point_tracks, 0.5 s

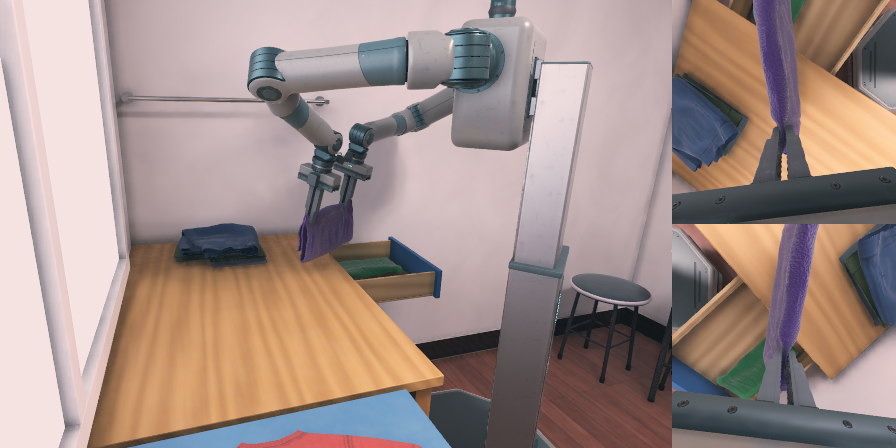R 28 -69 1613, -23 89 39, -83 -38 40, 9. L -84 -18 1434, -24 89 39, 83 39 -39, 8. Base. Camera 1335, 3 -96 -28
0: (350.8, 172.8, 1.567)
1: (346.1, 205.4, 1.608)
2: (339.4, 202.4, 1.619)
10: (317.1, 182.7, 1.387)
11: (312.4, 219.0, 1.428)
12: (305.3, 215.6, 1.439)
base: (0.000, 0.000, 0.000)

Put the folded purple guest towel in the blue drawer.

0: (350.8, 172.7, 1.567)
1: (345.8, 205.1, 1.608)
2: (339.9, 202.5, 1.619)
10: (317.1, 182.7, 1.386)
11: (311.9, 218.8, 1.428)
12: (305.8, 215.8, 1.438)
base: (0.002, -0.001, -0.266)
